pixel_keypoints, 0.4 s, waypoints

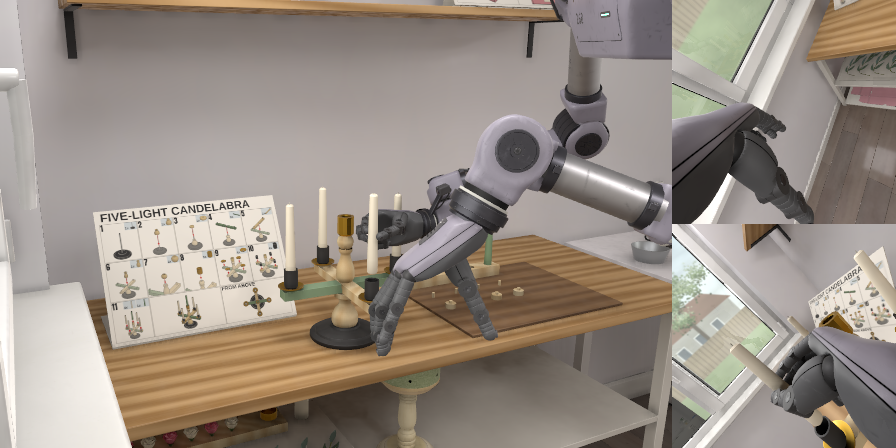R 73 19 1297, -41 32 -85, -91 -18 37, 12, tips 14 32 124, 22 59 125, 5 58 125, -12 43 56, -28 40 51. L 114 126 749, 13 99 8, 98 -12 -14, 96, tips 15 12 123, 26 -105 124, 5 -106 125, -16 -106 122, -40 -102 103. Base. Camera 618, 0 -97 -26

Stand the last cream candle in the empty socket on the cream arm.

R557489500541519501531516498t504532486i499485494m500483491r500500500l500500500 L586508500 B500500500
